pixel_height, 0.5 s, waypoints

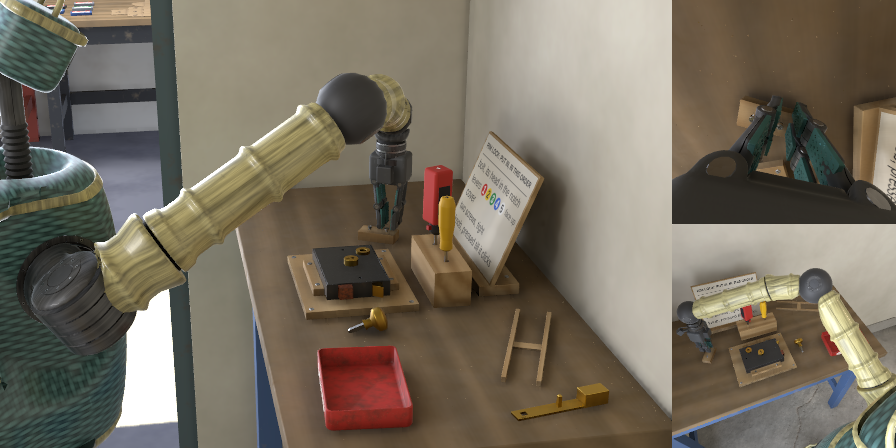R 112 807 2128, -1 100 0, 94 1 -34, 17. Base. Camera 852, 0 36 93, 100 0 0

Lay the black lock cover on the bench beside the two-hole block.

R382198106500525500528 B500500500
